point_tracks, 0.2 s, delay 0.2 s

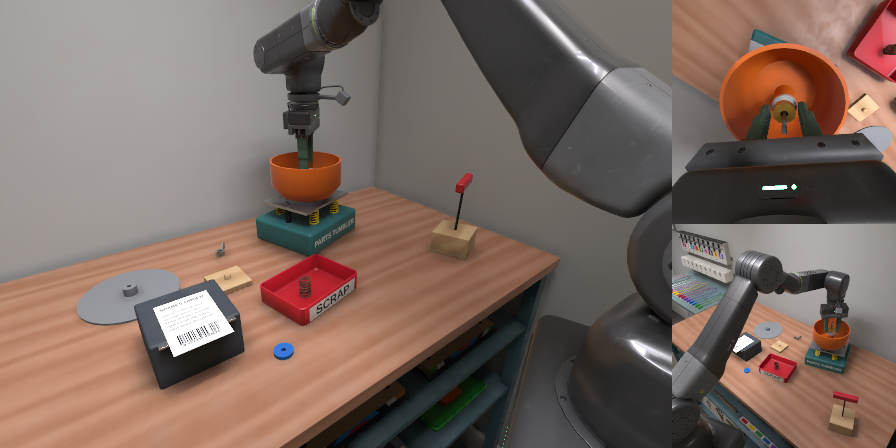R -69 -141 828, 0 91 42, -15 41 -90, 39. Base. Camera 402, 0 -91 -42
0: (303.3, 107.5, 0.778)
1: (307.9, 158.6, 0.855)
2: (302.2, 165.2, 0.801)
base: (0.000, 0.000, 0.000)

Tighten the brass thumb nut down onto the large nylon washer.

0: (303.3, 107.6, 0.778)
1: (297.6, 159.4, 0.848)
2: (313.2, 164.4, 0.808)
